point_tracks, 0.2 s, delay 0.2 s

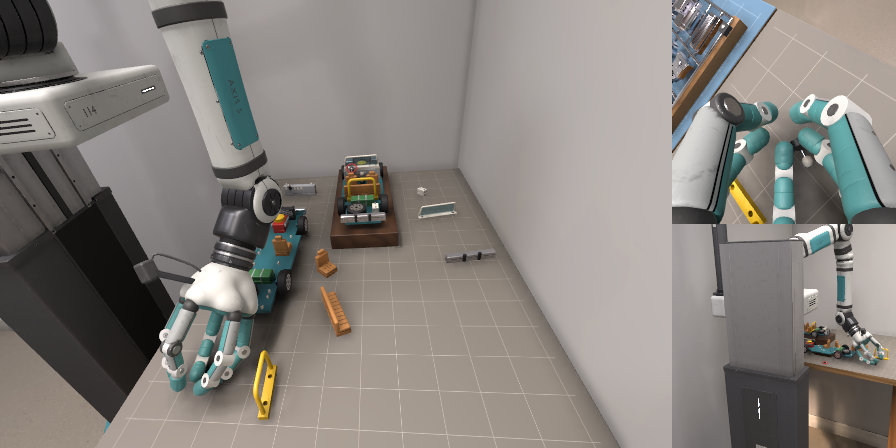R -187 201 412, -25 94 -21, 35 29 89, 28, tips 0 -22 147, 21 -7 147, 13 18 146, -13 18 146, -21 -7 147. Base. Camera 406, -11 -83 -55
0: (223.1, 285.5, 0.438)
1: (179.0, 377.6, 0.391)
2: (206.6, 372.5, 0.434)
3: (0.000, -0.022, 0.147)
4: (0.021, -0.007, 0.147)
5: (0.013, 0.018, 0.146)
6: (-0.013, 0.018, 0.146)
7: (-0.021, -0.007, 0.147)
base: (0.000, 0.000, 0.000)

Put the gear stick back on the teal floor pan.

0: (219.0, 285.7, 0.431)
1: (176.0, 380.2, 0.387)
2: (206.7, 372.4, 0.434)
3: (0.000, -0.025, 0.147)
4: (0.024, -0.008, 0.147)
5: (0.015, 0.021, 0.147)
6: (-0.015, 0.021, 0.146)
7: (-0.025, -0.008, 0.147)
